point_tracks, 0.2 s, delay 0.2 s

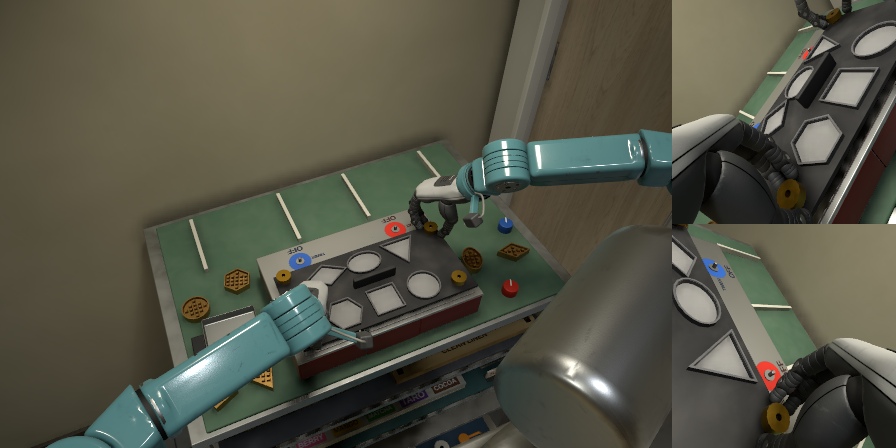R 179 5 1009, 4 68 73, -76 -46 46, 28, tips 15 25 124, 24 68 125, 6 68 125. L -31 172 865, 2 68 73, 2 73 -68, 28, tips 15 -25 124, 24 -68 125, 6 -68 125. Base. Camera 1683, -3 -68 -73
0: (436.9, 178.5, 0.921)
1: (441.4, 231.7, 0.998)
2: (419.8, 220.0, 1.020)
3: (0.015, 0.025, 0.124)
4: (0.024, 0.068, 0.125)
5: (0.006, 0.068, 0.125)
10: (311.7, 285.4, 0.777)
11: (315.6, 342.8, 0.849)
12: (315.8, 317.0, 0.881)
13: (0.015, -0.025, 0.124)
14: (0.024, -0.068, 0.125)
15: (0.006, -0.068, 0.125)
base: (0.000, 0.000, 0.000)

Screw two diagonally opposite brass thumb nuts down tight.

0: (437.5, 177.6, 0.921)
1: (443.7, 224.7, 1.008)
2: (417.8, 225.6, 1.009)
3: (0.014, 0.025, 0.124)
10: (311.0, 284.5, 0.777)
11: (325.4, 338.1, 0.853)
12: (305.8, 319.3, 0.878)
